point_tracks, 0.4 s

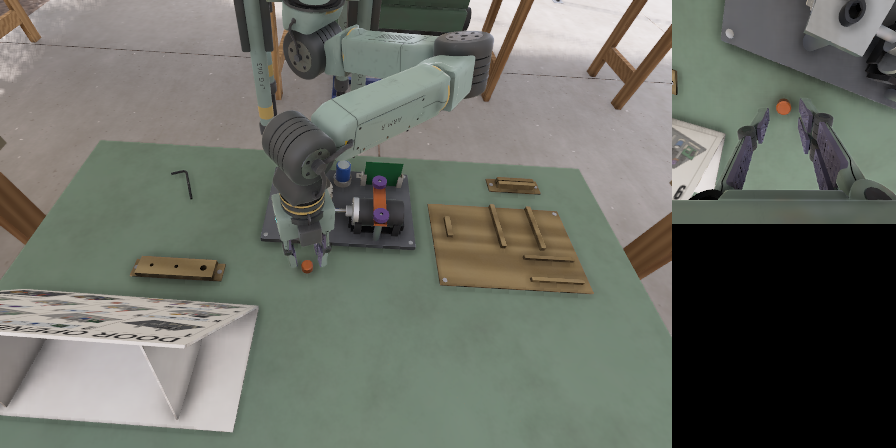R -53 55 607, -3 60 80, 95 -22 20, 38. Base. Camera 1411, 4 -60 -80
0: (302.7, 211.9, 0.511)
1: (289.8, 257.5, 0.601)
2: (321.1, 249.9, 0.613)
base: (0.000, 0.000, 0.000)

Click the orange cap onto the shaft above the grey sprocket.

0: (303.4, 221.6, 0.533)
1: (290.3, 264.5, 0.623)
2: (320.5, 256.8, 0.635)
